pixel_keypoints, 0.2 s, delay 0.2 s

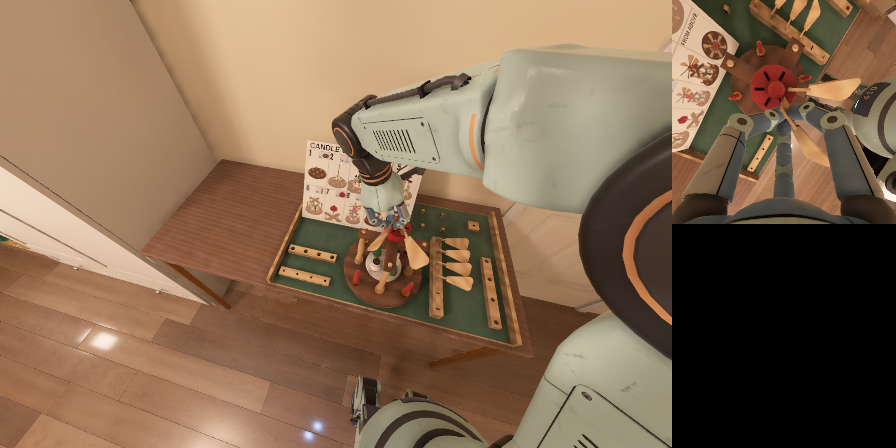R 133 -7 538, 37 57 73, -20 82 -54, 1, tips 0 -6 146, 11 7 147, -6 4 146. Base. Camera 743, 0 -59 -81

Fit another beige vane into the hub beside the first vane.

R545443509554492505554499512t500506497i492495496m507495496 B500500500
